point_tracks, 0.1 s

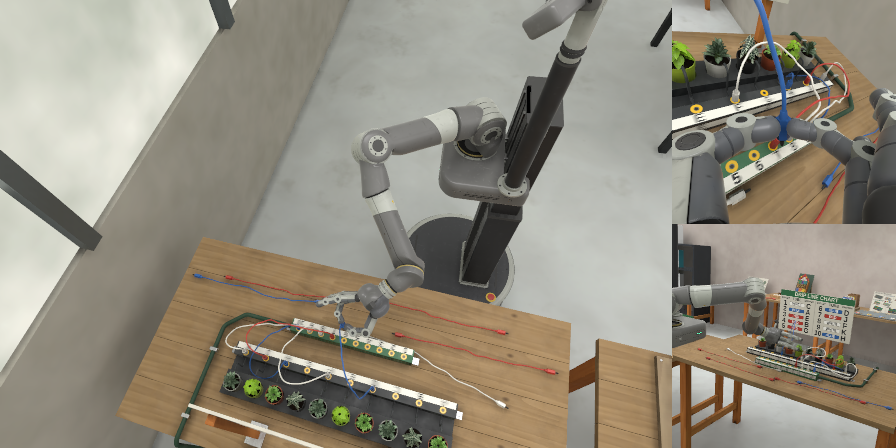R 20 324 1392, -75 64 19, -62 -77 15, 5, tips 0 -16 158, 30 97 175, 0 13 160, -30 96 175. Base. Camera 1547, -9 -50 -86
0: (369.8, 301.5, 1.369)
1: (343.7, 327.3, 1.390)
2: (338.8, 320.9, 1.394)
3: (0.000, -0.016, 0.158)
4: (0.030, 0.097, 0.175)
5: (0.000, 0.013, 0.160)
6: (-0.030, 0.096, 0.175)
base: (0.000, 0.000, 0.000)

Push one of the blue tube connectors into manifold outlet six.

0: (369.0, 306.3, 1.406)
1: (341.6, 331.5, 1.406)
2: (338.0, 326.4, 1.411)
3: (0.000, 0.000, 0.148)
4: (0.030, 0.096, 0.176)
5: (0.000, -0.013, 0.141)
6: (-0.030, 0.095, 0.176)
